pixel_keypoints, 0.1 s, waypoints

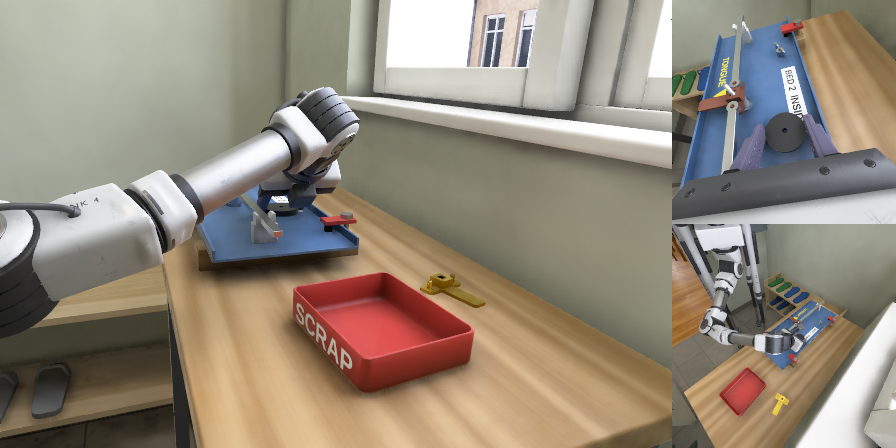R -86 -34 773, -33 39 86, 92 -7 38, 53. Camera 213, 5 -96 -29

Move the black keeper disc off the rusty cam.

R465411500419470497471465503
